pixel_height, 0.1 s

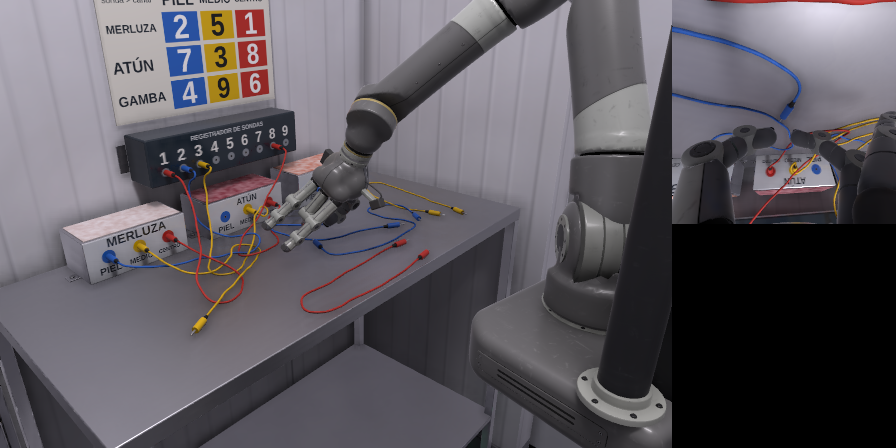R -40 427 1015, -38 88 26, -68 -8 -73, 16, tips 0 -21 158, 30 122 159, 0 18 160, -30 125 157. Base. Camera 475, -1 39 92, 100 2 0

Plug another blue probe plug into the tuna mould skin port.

R318234029500504500499t500500500i500503497m500501500r500500500 B500500500
